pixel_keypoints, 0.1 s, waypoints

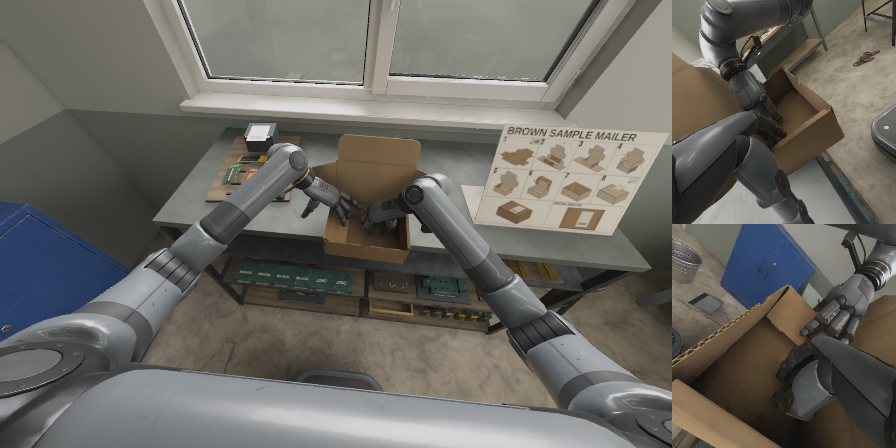R 130 22 703, 1 54 84, -99 -12 9, 18, tips 16 31 123, 25 63 123, 6 67 124, -14 67 121. L -27 -18 688, 0 62 79, -99 -11 9, 96, tips 18 25 117, 28 -100 125, 6 -98 124, -22 -142 99. Base. Head 5 52. Camera 1444, 0 -62 -79

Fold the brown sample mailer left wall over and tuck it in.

R546479518548514514533512516t501496501i500502502m500500500r500500500 L489447506474487503507492506t497480506i499514503m500500501r501511510 B500500500
